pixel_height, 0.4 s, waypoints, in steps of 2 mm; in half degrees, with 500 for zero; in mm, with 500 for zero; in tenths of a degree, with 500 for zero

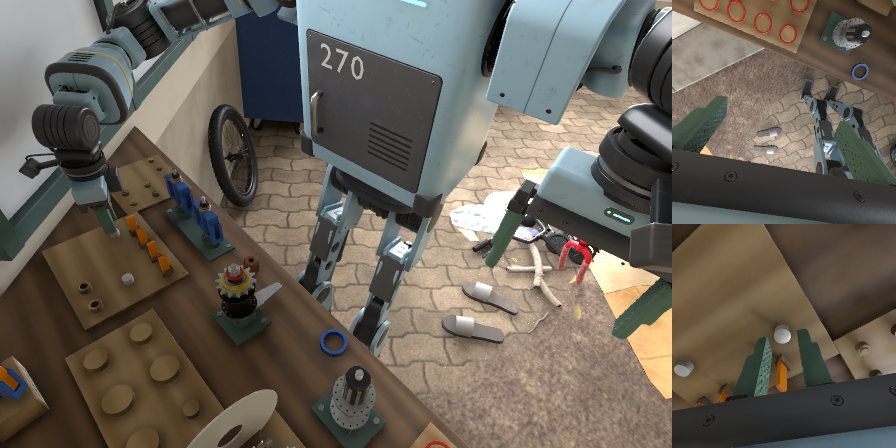R -403 562 555, 0 100 0, -40 1 92, 28. L 233 278 223, 0 100 0, -78 0 62, 110. Base. Camera 1427, 6 69 72, 100 -8 0

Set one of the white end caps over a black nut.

R112228423500499500500 L556285574 B500500500
